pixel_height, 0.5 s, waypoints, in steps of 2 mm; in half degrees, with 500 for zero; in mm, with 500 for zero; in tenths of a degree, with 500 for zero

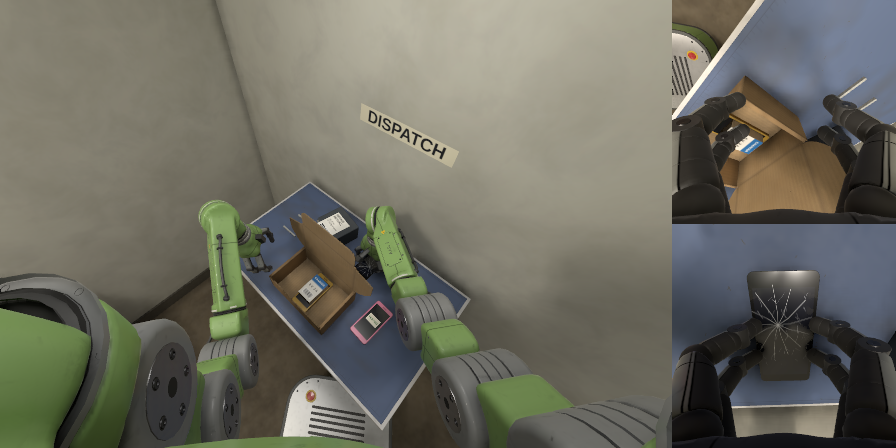R 129 843 438, 0 100 0, -70 0 71, 46, tips 18 -29 146, 18 33 146, -18 33 146, -18 -32 146. L -224 724 403, 18 97 17, -3 -17 98, 75, tips 18 46 147, 18 -46 146, -18 -46 146, -18 46 146. Base. Camera 1623, 0 81 58, 100 0 0

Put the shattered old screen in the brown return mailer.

R375252430500500500485t500508498i500486497m500486497r500515497 L264253449501501501501t500500500i500500500m500500500r500500500 B500500500
